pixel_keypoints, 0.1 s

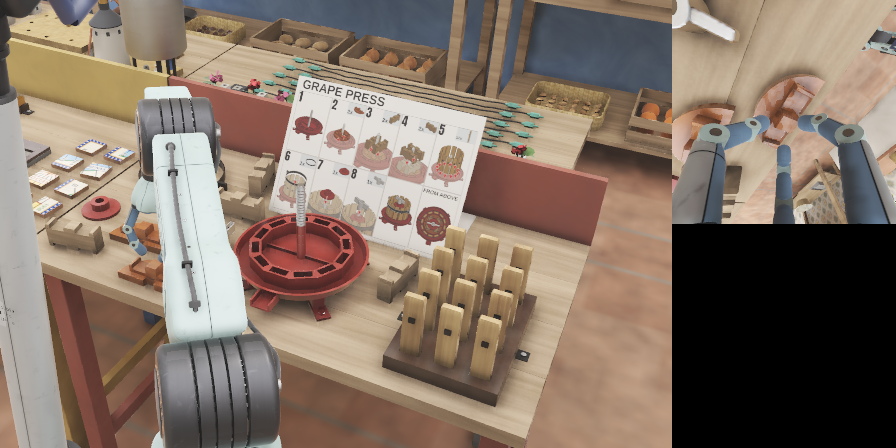R -342 48 1438, -11 90 42, -43 34 -84, 38, tips 0 -27 146, 23 13 147, -23 13 147. Base. Camera 946, 2 -82 -58

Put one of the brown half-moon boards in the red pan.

R322456503332532504311550501t500500500i501501500m499501500
